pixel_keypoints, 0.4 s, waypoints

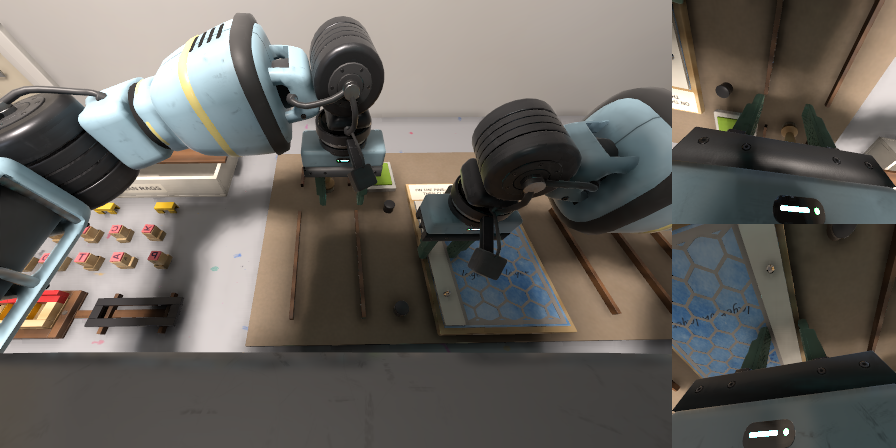R 172 44 402, -1 54 84, -100 1 -2, 40. L 10 -48 422, 0 54 84, -100 1 0, 54. Base. Head 0 57. Camera 396, 0 -54 -84

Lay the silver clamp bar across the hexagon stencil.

R652452480630523484595522486 B500500500
